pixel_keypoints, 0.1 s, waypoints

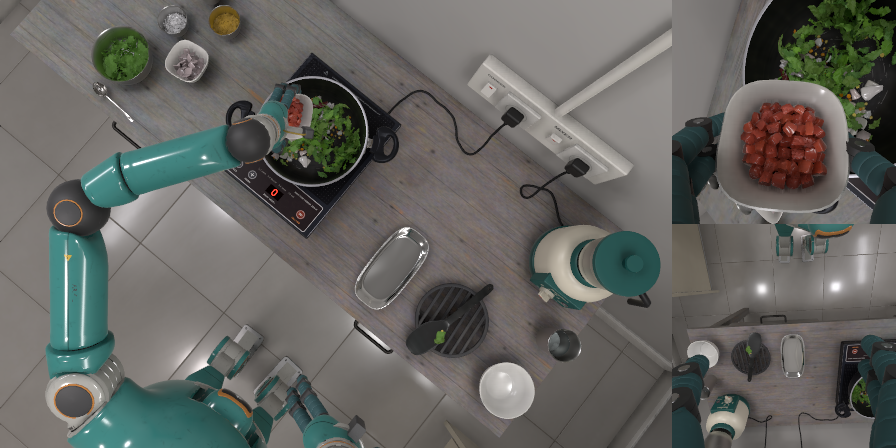R 1 282 695, 0 8 100, -77 -63 5, 126, tips 0 -75 146, 12 74 147, -12 74 147. L -100 -227 1011, 19 -38 90, -17 89 42, 81, tips 0 50 145, 12 -50 147, -12 -46 147. Camera 1213, 0 -8 -100

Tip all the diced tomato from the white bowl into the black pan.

R499841498539842498460744498 L447354518445340506456285497t500473498i500531496m500525497
